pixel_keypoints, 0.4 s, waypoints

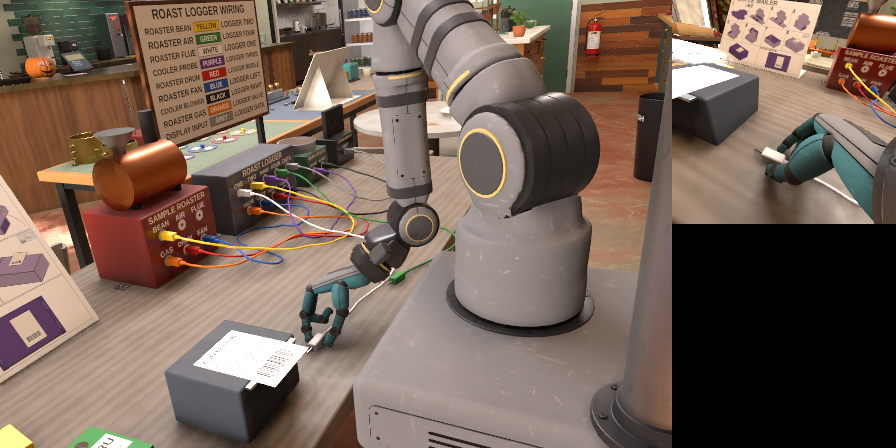R -25 163 768, -19 97 -16, -89 -10 44, 10, tips 13 23 105, 13 55 106, 5 36 62. Base. Camera 448, -8 -92 -37

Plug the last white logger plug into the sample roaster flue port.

R498545499488668503476663497t500506500i500494500m500500500 B500500500
